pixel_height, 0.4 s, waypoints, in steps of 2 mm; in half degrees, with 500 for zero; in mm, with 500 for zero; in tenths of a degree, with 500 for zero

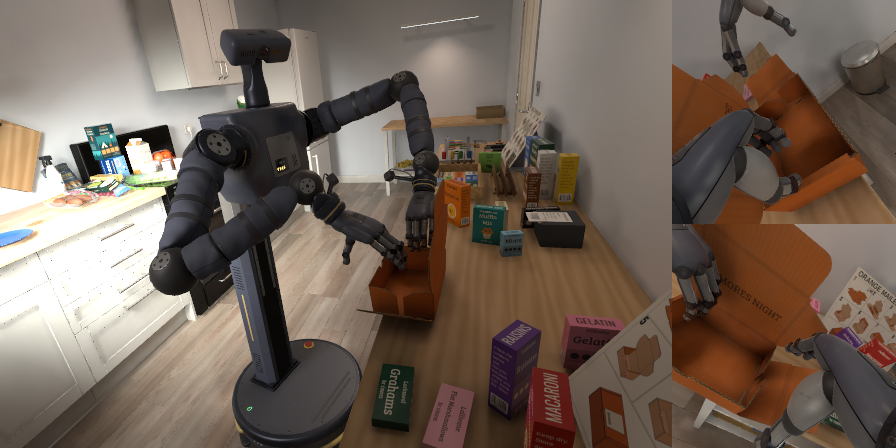R 45 390 726, 13 99 6, 94 -10 -32, 96, tips 15 -18 120, 21 108 123, 4 112 123, -13 113 118, -28 110 98. L 171 440 894, 0 100 -9, 38 9 92, 38, tips 15 -21 124, 21 -73 126, 4 -74 126, -12 -74 122, -27 -76 109. Base. Camera 1401, -4 38 93, 99 10 0

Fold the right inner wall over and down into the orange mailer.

R373260505500500500500t500500500i499504498m500500500r500499500l500500500 L414258465496502498518t500511500i500489500m500491500r500490500l500492500 B500500500
